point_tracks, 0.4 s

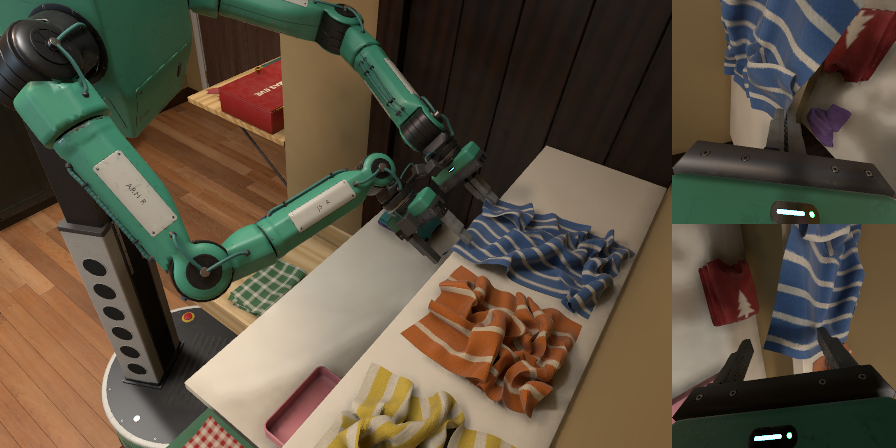R 224 46 975, 72 69 7, 50 -45 -74, 84. L 329 -52 1052, 71 70 6, -50 44 75, 2. Base. Camera 1812, 3 -75 -66
0: (405.2, 204.5, 0.967)
1: (431.7, 256.9, 1.014)
2: (466.8, 235.1, 0.937)
10: (450.0, 158.6, 1.045)
11: (485.5, 201.0, 1.060)
12: (493.0, 196.1, 1.044)
base: (0.000, 0.000, 0.000)

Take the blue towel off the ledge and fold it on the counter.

0: (416.1, 205.8, 0.950)
1: (445.1, 257.5, 0.991)
2: (476.2, 238.9, 0.926)
10: (450.0, 160.0, 1.047)
11: (485.1, 202.4, 1.063)
12: (492.4, 197.8, 1.048)
